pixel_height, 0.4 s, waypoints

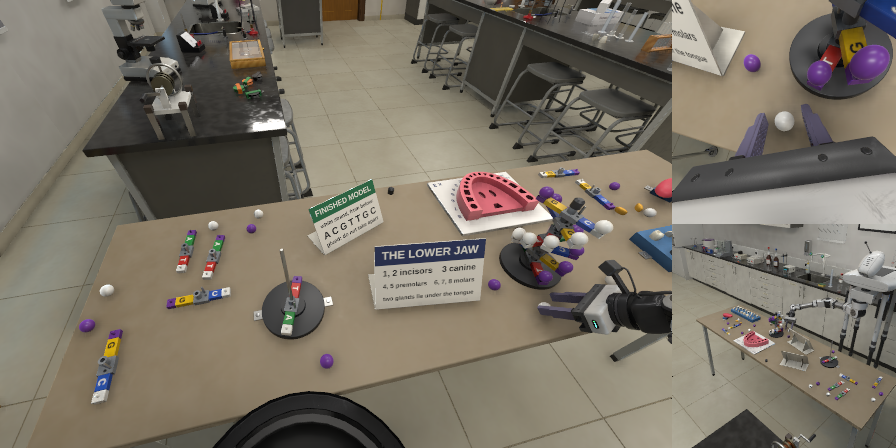R 501 622 345, -40 76 52, 80 1 60, 47. Base. Head -13 46. Camera 655, 0 72 70, 100 0 0

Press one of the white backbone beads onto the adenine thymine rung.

R549305025500500500460 B500500500 E500500
